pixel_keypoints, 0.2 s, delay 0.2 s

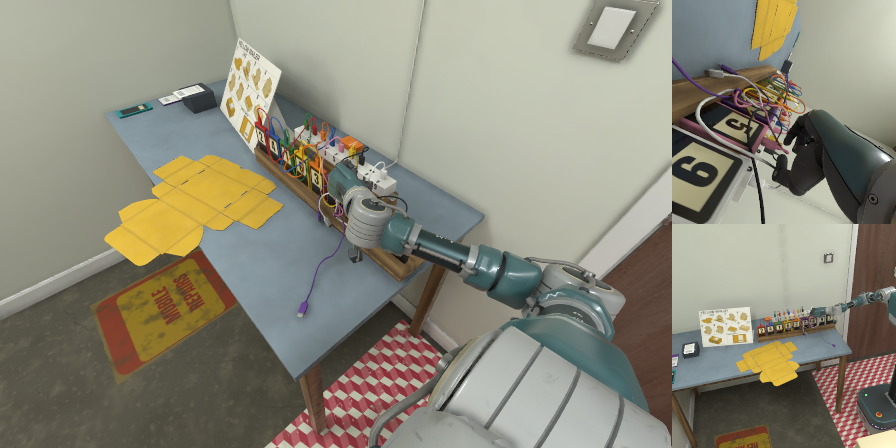R 52 -109 734, 46 -43 78, -88 -35 33, 7, tips 18 31 106, 18 63 108, 6 43 74, -10 40 66, -22 39 59. Base. Head -41 46. Camera 1444, 0 -69 -72

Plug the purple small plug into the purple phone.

R479457444511436454504432452t500499500i500500501m500500500r500500500l501500501 B500500500
